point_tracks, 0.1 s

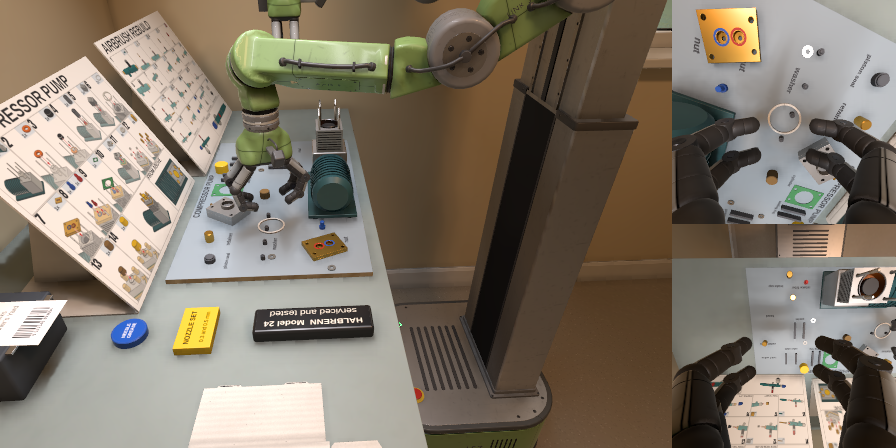R -106 -360 980, 1 83 55, 7 55 -83, 69, tips 19 -43 146, 18 42 145, -18 42 145, -18 -43 145. L -123 -38 818, 1 84 55, -92 22 -33, 48, tips 18 32 131, 18 -32 130, -18 -32 131, -18 32 131. Base. Camera 1278, 0 -84 -55
0: (282.9, 0.8, 0.914)
1: (287.6, 56.2, 1.017)
2: (286.8, 65.9, 0.943)
3: (0.019, -0.043, 0.146)
4: (0.018, 0.042, 0.145)
5: (-0.018, 0.042, 0.145)
6: (-0.018, -0.043, 0.145)
10: (262.4, 141.6, 0.752)
11: (250.5, 206.2, 0.806)
12: (286.2, 198.5, 0.829)
13: (0.018, 0.032, 0.131)
14: (0.018, -0.032, 0.130)
15: (-0.018, -0.032, 0.131)
16: (-0.018, 0.032, 0.131)
base: (0.000, 0.000, 0.000)

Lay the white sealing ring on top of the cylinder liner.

0: (271.9, 6.0, 0.963)
1: (276.9, 58.2, 1.066)
2: (275.4, 67.9, 0.992)
6: (-0.018, -0.042, 0.145)
10: (262.8, 146.3, 0.756)
11: (250.4, 210.1, 0.811)
12: (285.9, 202.7, 0.834)
15: (-0.018, -0.032, 0.130)
16: (-0.018, 0.032, 0.130)
